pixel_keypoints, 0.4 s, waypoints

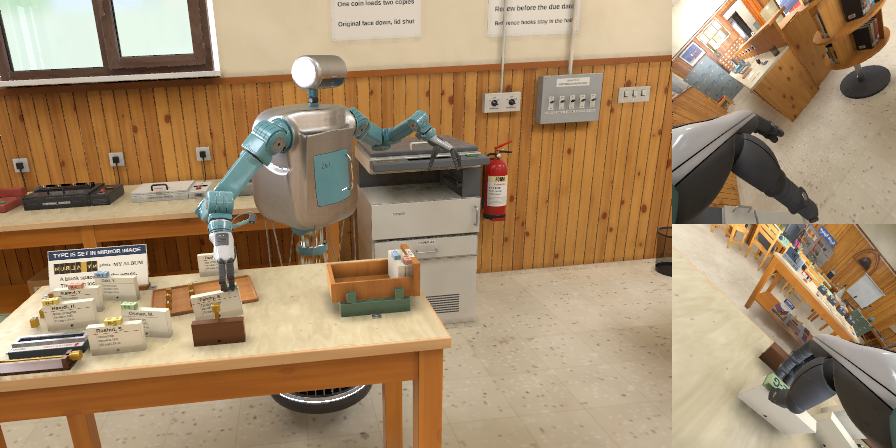R -279 158 1305, 5 96 28, 12 28 -95, 13, tips 15 33 124, 22 60 125, 4 61 125. L 451 -237 2082, 5 95 30, -99 1 13, 96, tips 15 12 123, 21 -106 124, 4 -106 125. Base. Camera 631, -5 -95 -30

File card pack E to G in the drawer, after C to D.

R396479489400544484401547493t502519493i499486495m500494497 L606372500 B500500500
